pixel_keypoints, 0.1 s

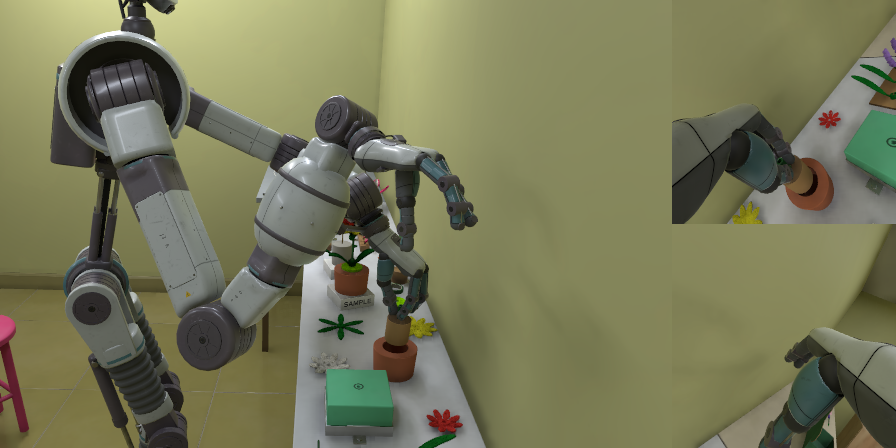R 143 8 837, 25 95 -18, 45 -27 -85, 119, tips 21 -14 152, 30 130 154, 6 130 155. L 133 179 1198, -4 95 31, -92 -16 36, 0, tips 22 -48 153, 33 -68 155, 8 -66 154. Camera 692, 4 -95 -31

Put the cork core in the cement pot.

R573394500t500500500i500500500m500500500 L563547505556625502565628502t502495499i499505499m500500500
